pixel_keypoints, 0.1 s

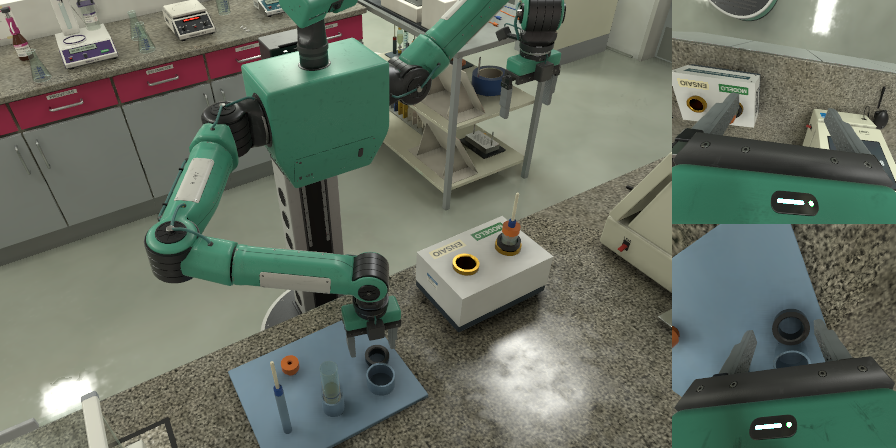R 76 256 1133, 6 76 65, 98 -18 12, 74. L 434 -271 1236, 7 77 64, 90 -32 29, 110. Base. Camera 981, -7 -77 -64

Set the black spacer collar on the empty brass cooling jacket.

R539629504518692503560678503 L696247500 B500500500
